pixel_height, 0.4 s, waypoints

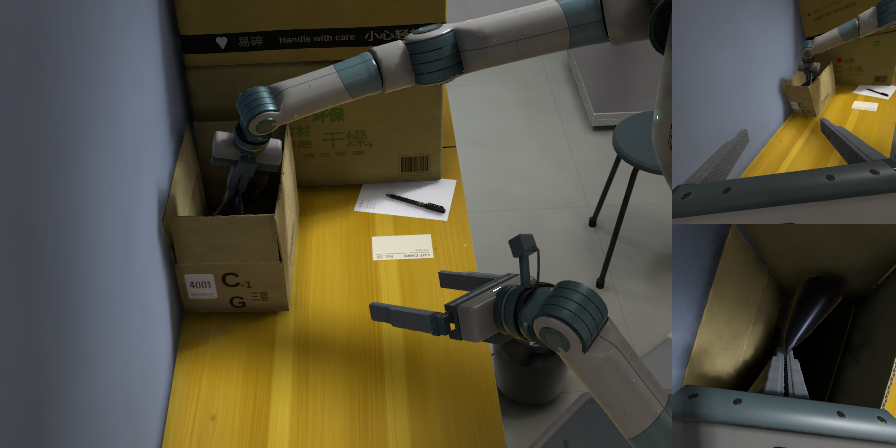R -275 1221 1550, -32 92 21, 95 30 12, 3. L 57 955 973, -68 41 61, 72 23 65, 128. Camera 1389, -3 64 76, 100 5 0

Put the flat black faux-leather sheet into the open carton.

R240197163499502493534 L413294435500500500500
